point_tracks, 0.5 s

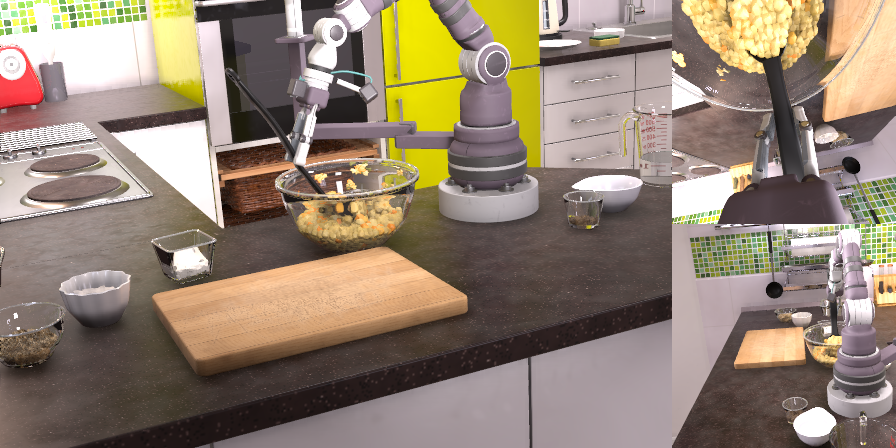R -60 -109 1464, -27 96 10, 40 20 -89, 24. Camera 480, -7 -95 -29
0: (316.8, 75.8, 1.452)
1: (290.8, 150.0, 1.484)
2: (301.2, 153.9, 1.444)

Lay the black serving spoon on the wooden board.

0: (340.4, 58.6, 1.460)
1: (298.3, 125.3, 1.468)
2: (302.9, 126.9, 1.450)
